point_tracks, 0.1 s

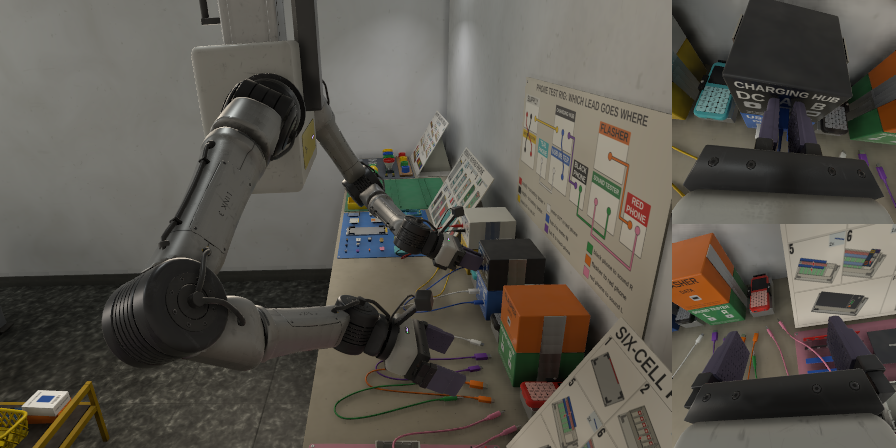R 183 225 764, 92 37 9, -6 37 -93, 94. L 349 93 1175, 93 37 8, -7 38 -92, 15. Base. Camera 681, -6 -93 -37
0: (379.9, 335.0, 0.753)
1: (441.7, 339.6, 0.817)
2: (453.0, 384.9, 0.711)
10: (430.2, 242.6, 1.165)
11: (475.1, 263.2, 1.159)
12: (472.2, 257.0, 1.191)
base: (0.000, 0.000, 0.000)

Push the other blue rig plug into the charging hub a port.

0: (380.4, 334.9, 0.753)
1: (442.2, 339.4, 0.817)
2: (453.6, 384.7, 0.711)
10: (431.2, 242.3, 1.165)
11: (476.7, 264.0, 1.152)
12: (472.5, 255.2, 1.198)
